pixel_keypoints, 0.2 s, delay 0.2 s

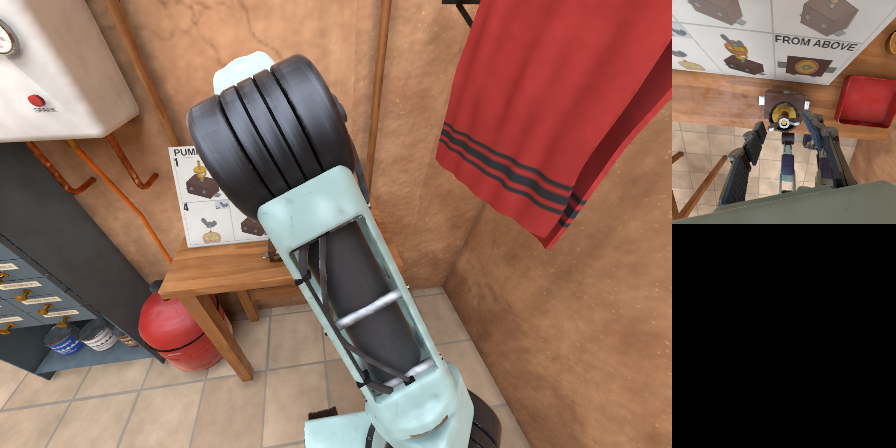R -150 -34 640, 0 76 65, 87 -31 37, 65. Base. Camera 558, 0 -75 -66

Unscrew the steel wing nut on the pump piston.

R435418500431485508455474493
